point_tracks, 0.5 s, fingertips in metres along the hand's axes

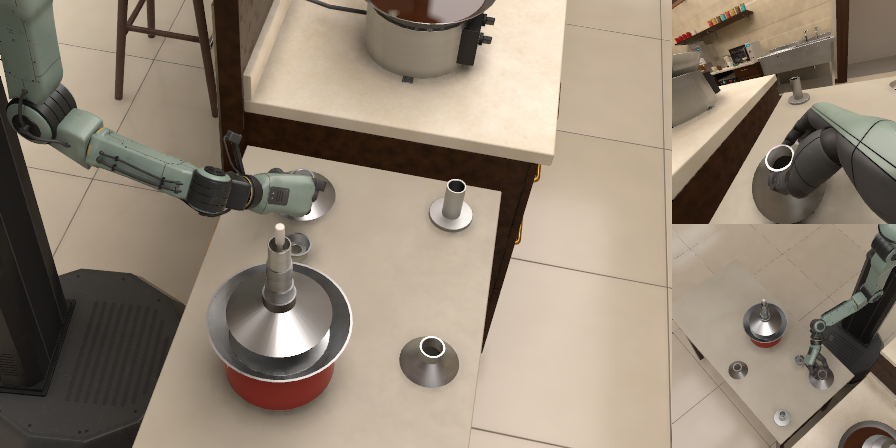R -68 -86 1924, 16 -15 98, 97 22 -12, 27, tips 19 23 149, 20 86 150, 8 53 80, -13 49 72. Camera 1464, 5 -65 -76
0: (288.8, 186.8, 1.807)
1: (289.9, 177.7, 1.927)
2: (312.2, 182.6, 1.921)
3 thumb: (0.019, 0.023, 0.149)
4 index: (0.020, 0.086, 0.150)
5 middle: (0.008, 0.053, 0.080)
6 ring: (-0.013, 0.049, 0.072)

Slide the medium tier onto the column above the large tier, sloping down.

0: (285.8, 163.2, 1.726)
1: (294.5, 156.5, 1.845)
2: (310.2, 160.9, 1.839)
3 thumb: (0.021, 0.044, 0.145)
4 index: (0.023, 0.066, 0.146)
5 middle: (0.008, 0.054, 0.076)
6 ring: (-0.013, 0.050, 0.069)
